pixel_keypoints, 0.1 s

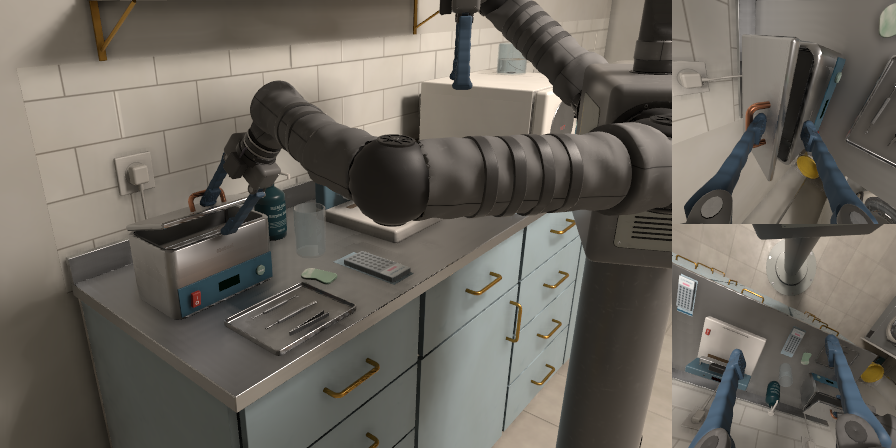R 237 -277 1054, 2 93 36, -16 36 -92, 124. L -216 -21 1031, -51 64 57, 60 74 -29, 56. Camera 1410, -2 -93 -37

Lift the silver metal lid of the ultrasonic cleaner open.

R626182500 L399383507378463512367440501
